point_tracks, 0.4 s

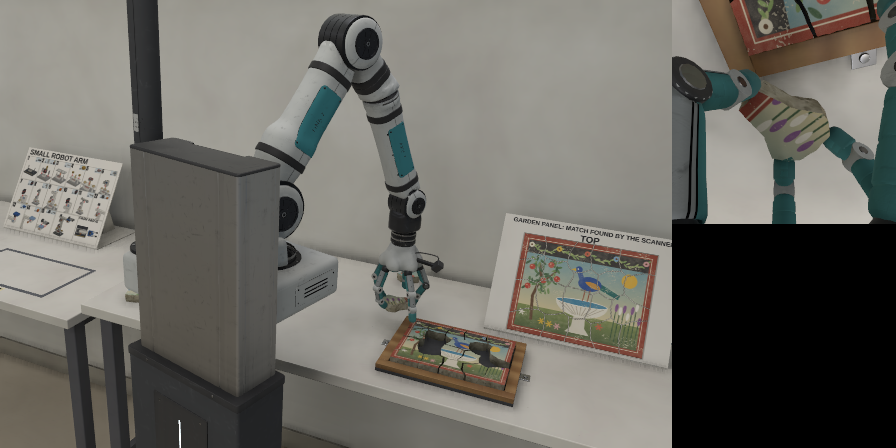R 149 184 1506, -6 94 33, -100 -6 -1, 62, tips 0 -39 147, 90 -29 145, 23 32 146, -23 32 146, -89 -29 145. Base. Camera 746, 5 -94 -33
0: (400.6, 253.0, 1.466)
1: (412.6, 299.3, 1.506)
2: (379.2, 297.2, 1.505)
3: (0.000, -0.039, 0.147)
4: (0.090, -0.029, 0.145)
5: (0.023, 0.032, 0.146)
6: (-0.023, 0.032, 0.146)
7: (-0.089, -0.029, 0.145)
base: (0.000, 0.000, 0.000)

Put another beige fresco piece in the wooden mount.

0: (436.5, 265.9, 1.401)
1: (445.6, 315.3, 1.433)
2: (416.9, 310.6, 1.448)
3: (0.000, -0.030, 0.144)
4: (0.090, -0.030, 0.145)
5: (0.018, 0.026, 0.145)
6: (-0.018, 0.026, 0.144)
